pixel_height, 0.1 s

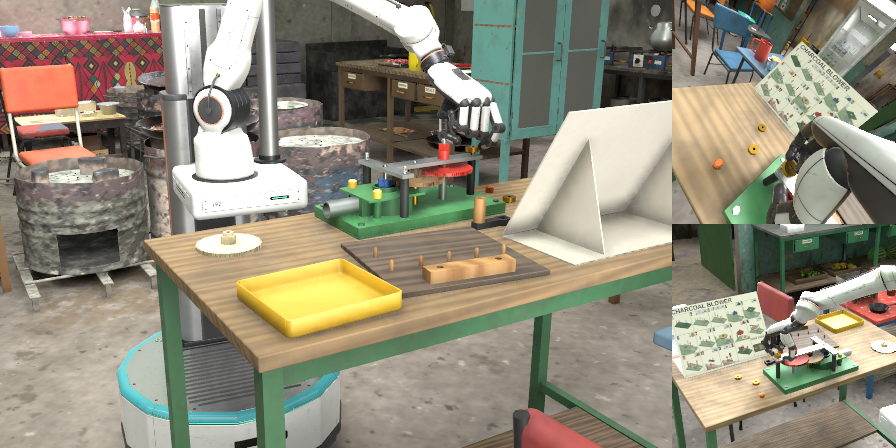R 291 340 1664, -1 100 0, 76 1 -66, 25, tips 24 36 154, 23 104 157, 9 62 105, -14 57 94, -31 55 84. Base. Camera 440, 0 29 96, 100 1 0

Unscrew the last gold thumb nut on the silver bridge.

R473148098500500501496t500500500i500491499m500500500r500500500l500500500 B500500500
